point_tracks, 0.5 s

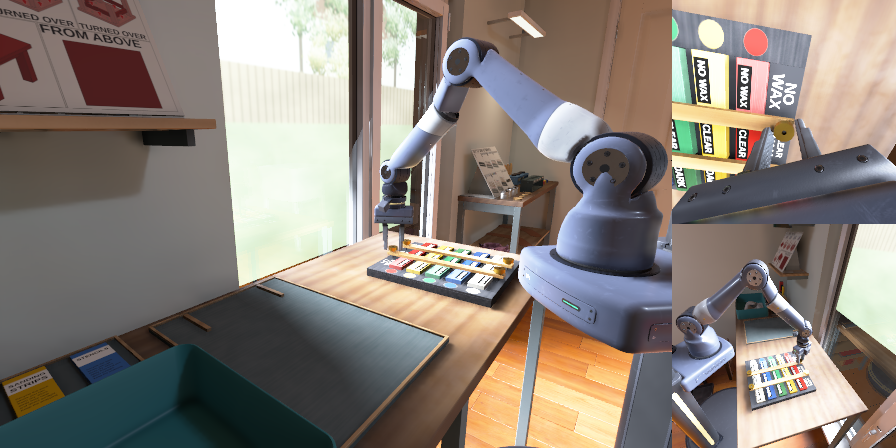R 173 65 1095, 1 97 24, -98 -4 20, 33. Base. Camera 395, -1 -97 -24
0: (393.1, 205.6, 1.066)
1: (401.1, 245.0, 1.089)
2: (383.3, 244.2, 1.100)
base: (0.000, 0.000, 0.000)

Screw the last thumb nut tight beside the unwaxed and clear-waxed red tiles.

0: (393.4, 205.6, 1.065)
1: (397.9, 244.4, 1.096)
2: (386.4, 244.9, 1.093)
